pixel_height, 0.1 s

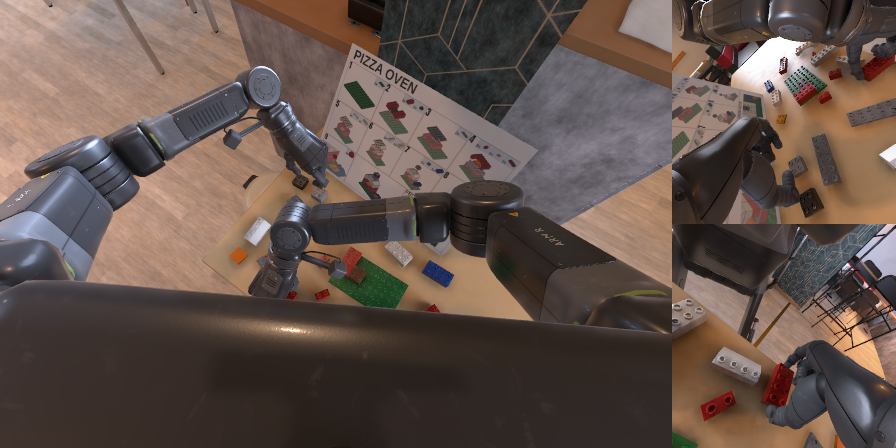R -115 671 102, 0 100 1, -52 0 -86, 39, tips 15 11 124, 15 86 125, 6 43 74, -10 40 66, -22 39 60. L -67 599 370, 0 100 0, -82 0 57, 22, tips 17 -22 107, 17 -72 108, 6 -44 74, -10 -40 66, -22 -39 60. Base. Head 5 66. Camera 691, 0 92 39, 100 0 0

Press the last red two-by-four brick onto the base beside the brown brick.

R283300021500500500485t501513499i501488500m500500499r500500500l501501499 L306178093500500500501t500500500i500500500m500500500r500500499l500500500 B500500500
